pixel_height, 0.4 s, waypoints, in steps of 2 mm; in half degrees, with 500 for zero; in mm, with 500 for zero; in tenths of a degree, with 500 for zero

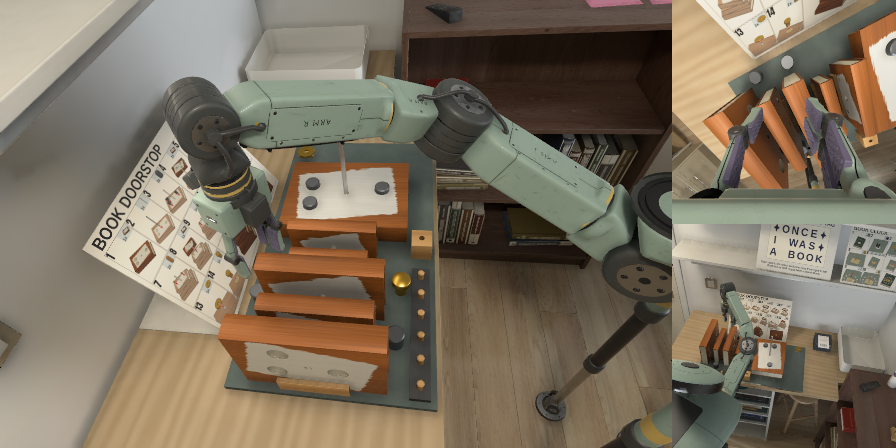R -171 493 374, 0 100 0, 55 0 83, 54. Base. Camera 1570, -8 76 65, 100 10 0

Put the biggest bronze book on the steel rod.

R231307540500455500500 B500500500
